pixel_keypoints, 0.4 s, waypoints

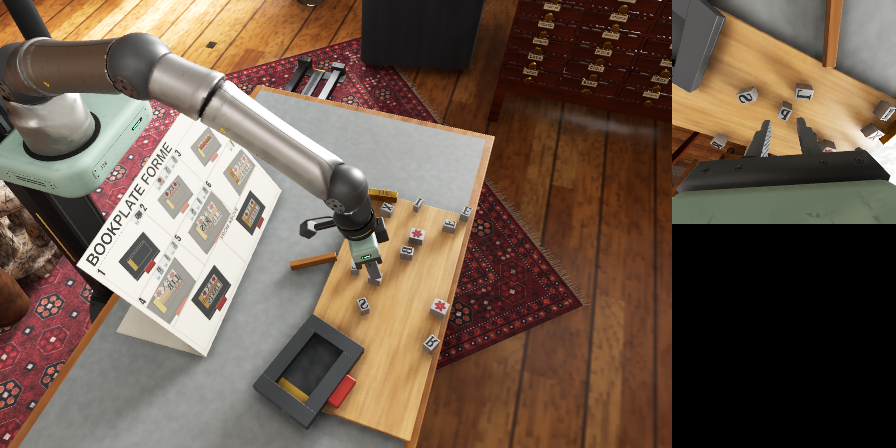R 71 77 999, 26 60 76, -14 -75 64, 36. Base. Camera 927, -3 -59 -80

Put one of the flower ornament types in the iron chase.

R554453550567530541571497537 B500500500
